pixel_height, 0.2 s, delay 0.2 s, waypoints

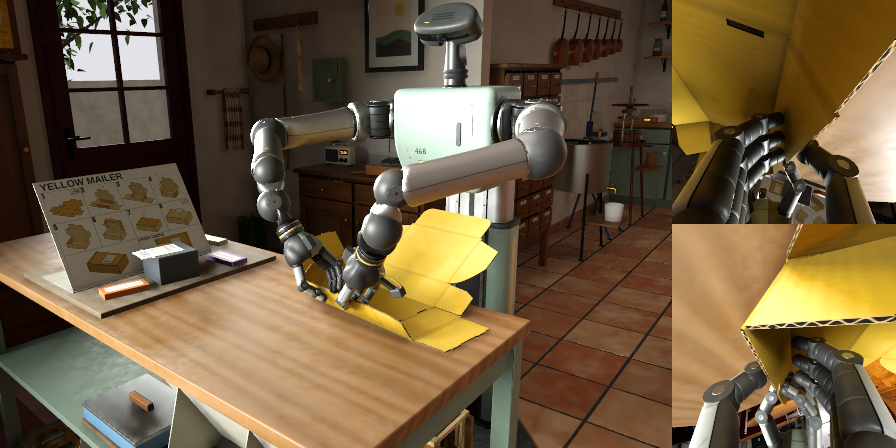R -31 462 1178, 51 82 -25, 73 -26 63, 18, tips 0 -19 145, 23 17 147, 0 17 147, -23 18 146. L 19 460 1116, -26 81 52, -64 26 -72, 3, tips 0 14 145, 23 -9 147, 0 -7 146, -23 -4 144. Base. Camera 510, -1 25 97, 100 3 0

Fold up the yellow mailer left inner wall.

R327290048500500500486t500508500i500491500m500492500r500494500 L350299052499499501522t500512499i500486499m500486500r500485501 B500500500
